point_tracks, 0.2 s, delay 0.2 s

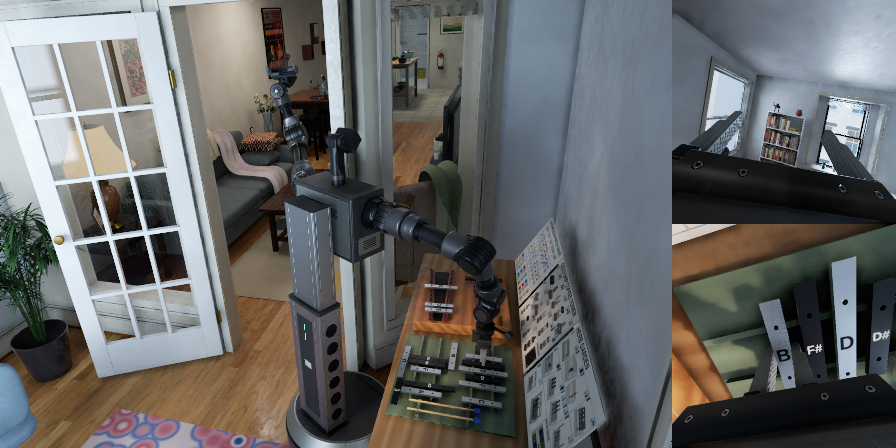R 552 502 1791, 6 91 41, -30 41 -86, 21. L -251 -707 2163, -4 9 -100, -100 8 5, 110. Base. Camera 1241, -6 -91 -40
0: (484.1, 330.7, 1.743)
1: (482.2, 353.4, 1.809)
2: (481.9, 360.4, 1.774)
10: (283.7, 73.1, 2.283)
11: (265.5, 68.4, 2.167)
12: (293.9, 65.7, 2.160)
base: (0.000, 0.000, 0.000)

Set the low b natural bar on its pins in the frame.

0: (484.8, 314.8, 1.718)
1: (482.9, 339.2, 1.780)
2: (482.6, 344.5, 1.753)
10: (283.6, 73.1, 2.283)
11: (265.5, 68.4, 2.167)
12: (293.8, 65.7, 2.160)
